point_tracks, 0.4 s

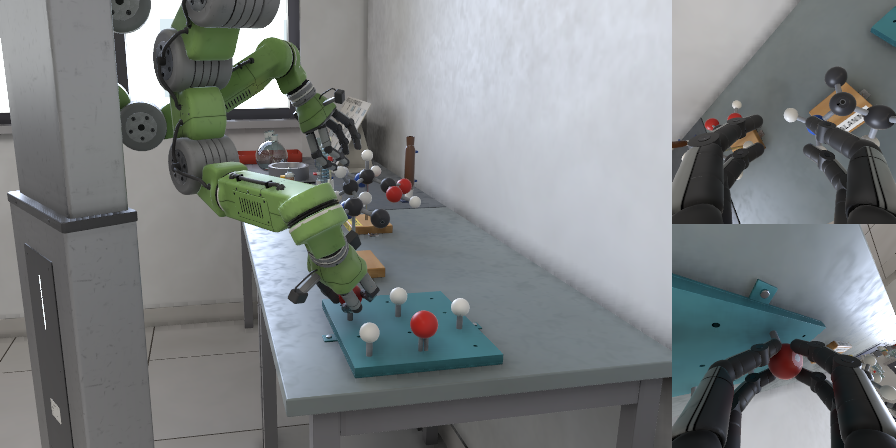R 22 119 1099, 21 53 82, -71 -49 50, 9, tips 20 -10 144, 18 15 146, -18 20 145, -18 -17 145. L 19 -153 1444, 56 75 35, -41 62 -67, 47, tips 18 31 146, 18 -31 146, -18 -31 146, -18 31 146. Base. Camera 444, 0 -97 -26
0: (332.8, 259.5, 1.000)
1: (354.4, 298.7, 1.092)
2: (342.0, 289.3, 1.106)
3: (0.020, -0.010, 0.144)
4: (0.018, 0.015, 0.146)
5: (-0.018, 0.020, 0.145)
6: (-0.018, -0.017, 0.145)
10: (312.5, 109.4, 1.402)
11: (337.3, 162.2, 1.422)
12: (349.6, 145.5, 1.466)
13: (0.018, 0.031, 0.146)
14: (0.018, -0.031, 0.146)
15: (-0.018, -0.031, 0.146)
16: (-0.018, 0.031, 0.146)
base: (0.000, 0.000, 0.000)

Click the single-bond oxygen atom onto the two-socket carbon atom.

0: (333.1, 256.0, 0.998)
1: (353.0, 294.2, 1.092)
2: (344.3, 287.7, 1.102)
3: (0.018, 0.018, 0.127)
4: (0.018, -0.030, 0.114)
5: (-0.018, -0.026, 0.116)
6: (-0.018, 0.028, 0.113)
10: (312.8, 109.5, 1.401)
11: (337.5, 162.2, 1.422)
12: (349.8, 145.6, 1.466)
13: (0.018, 0.032, 0.146)
15: (-0.018, -0.032, 0.146)
